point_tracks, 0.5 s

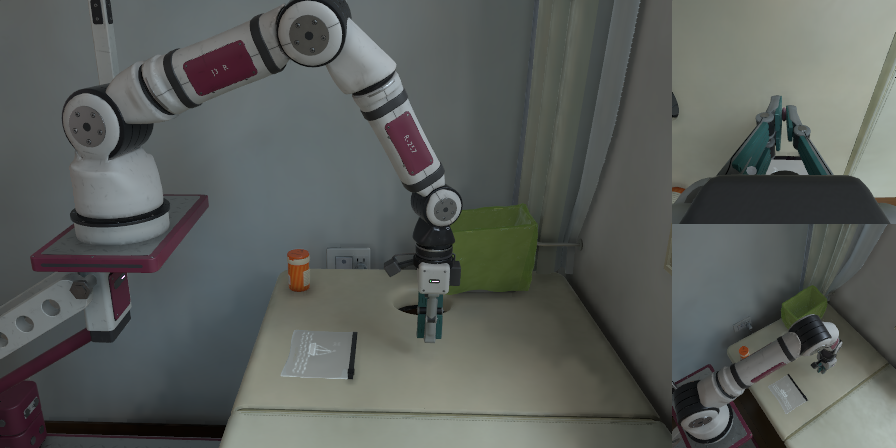R 170 195 1139, 1 94 34, -9 34 -94, 5. Camera 634, -1 -94 -34
0: (431.8, 270.2, 1.098)
1: (428.3, 327.3, 1.151)
2: (429.1, 334.2, 1.127)

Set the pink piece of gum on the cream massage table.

0: (439.6, 296.6, 1.098)
1: (436.3, 352.5, 1.150)
2: (437.2, 360.1, 1.126)
